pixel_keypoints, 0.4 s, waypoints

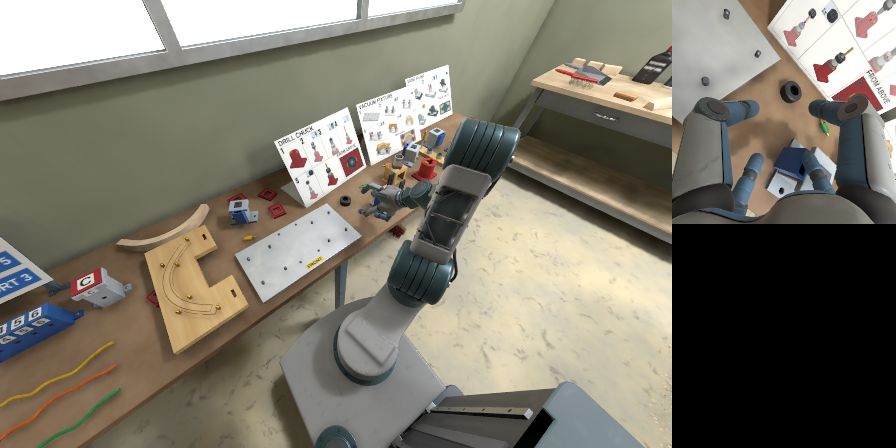R 141 -83 898, -49 1 87, 71 -57 41, 86, tips 0 -56 158, 56 0 158, 0 49 154, -56 0 158. Base. Head -33 51. Camera 1553, 0 -63 -77

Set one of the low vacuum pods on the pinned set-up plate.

R550466532522481528536463524t500511500i490500500m500495503r510500500
